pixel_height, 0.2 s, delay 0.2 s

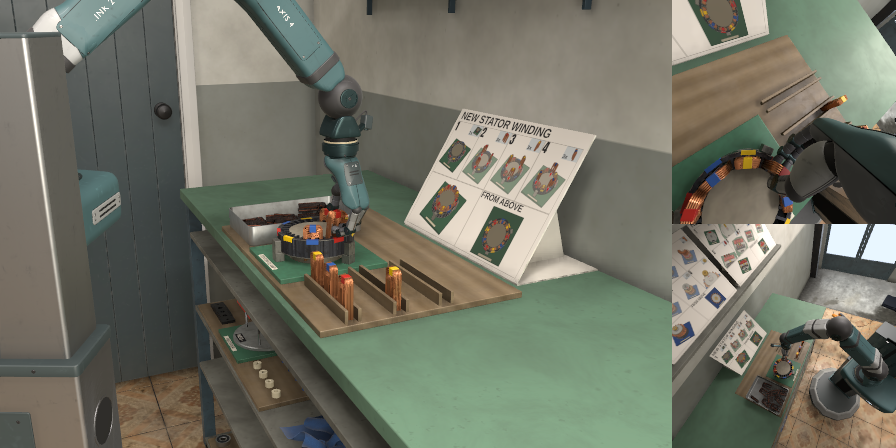R -1 356 1182, -36 80 48, 48 60 -64, 12, tips 15 31 124, 23 58 125, 6 59 125. Base. Camera 462, 0 29 96, 100 1 0

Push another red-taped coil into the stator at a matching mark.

R335221105500500500516t500494500i500511501m500508500 B500500500
